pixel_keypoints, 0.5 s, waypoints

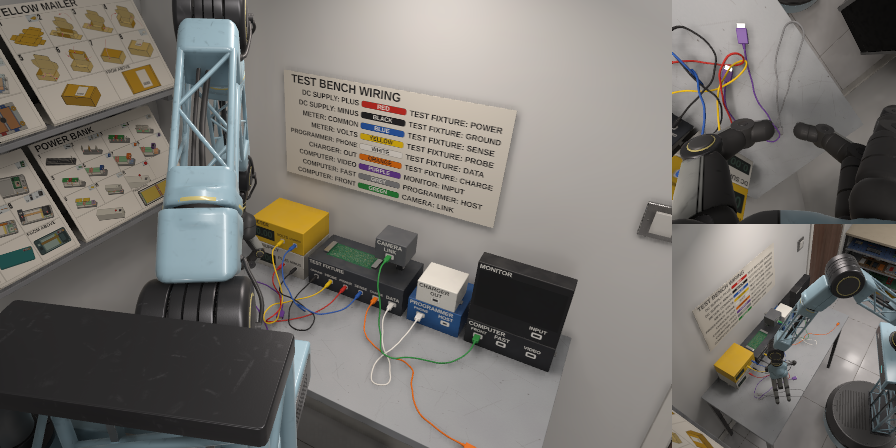R -275 117 1379, -11 86 49, -96 3 -27, 23, tips 0 -24 158, 30 124 158, 0 22 160, -30 125 157. Base. Camera 975, 2 -86 -52

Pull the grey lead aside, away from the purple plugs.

R400550535409603535390605534t500500500i500502499m500501500r500500500
